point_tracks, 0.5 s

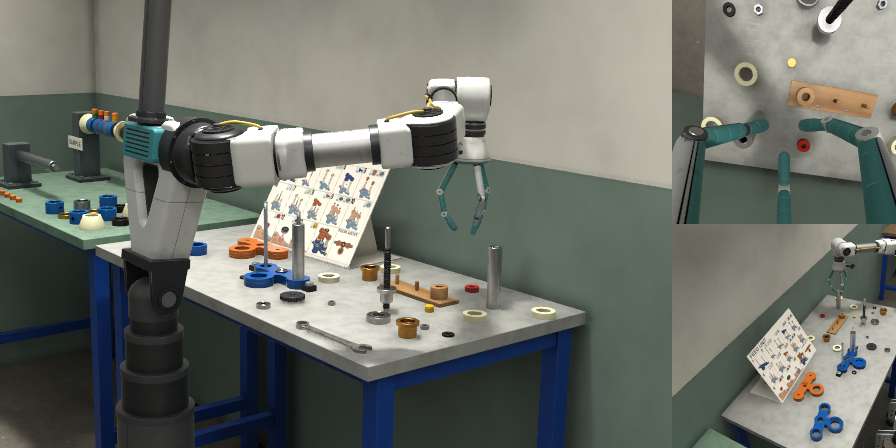R 292 6 2257, -2 98 21, -29 -21 94, 43, tips 0 -28 199, 24 14 199, -24 14 200. Base. Camera 644, 1 -98 -21
0: (469.0, 172.1, 2.232)
1: (472.4, 228.6, 2.227)
2: (460.7, 222.6, 2.287)
3: (0.000, -0.028, 0.199)
4: (0.024, 0.014, 0.199)
5: (-0.024, 0.014, 0.200)
base: (0.000, 0.000, 0.000)

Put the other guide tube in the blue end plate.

0: (498.0, 180.3, 2.206)
1: (502.0, 237.5, 2.202)
2: (489.4, 231.3, 2.261)
5: (-0.024, 0.014, 0.199)
